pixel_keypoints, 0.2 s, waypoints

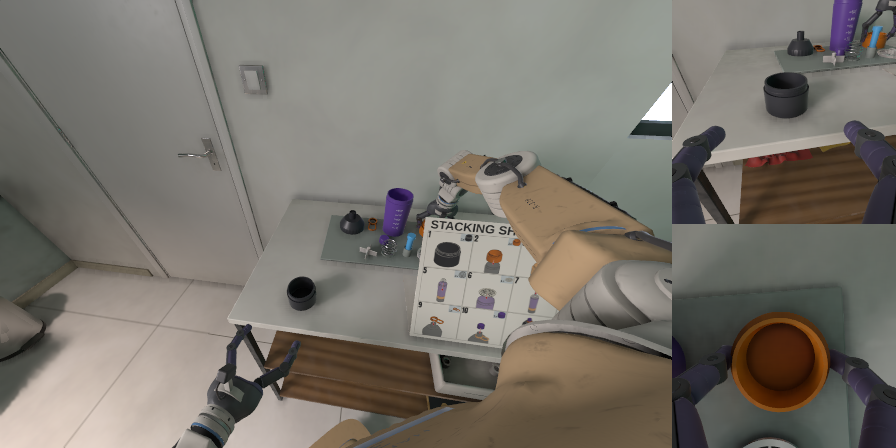R 362 12 838, 8 55 83, 97 16 -20, 75, tips 0 -49 146, 0 42 146. L -145 252 492, 29 -40 87, 96 19 -23, 104, tips 0 61 146, 0 -60 147. Base. Head -33 39. Camera 576, 0 -78 -63

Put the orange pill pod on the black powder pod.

R605474499584500497606505501t500528496i500462490 L396756500460683499408656502t500500500i500500500
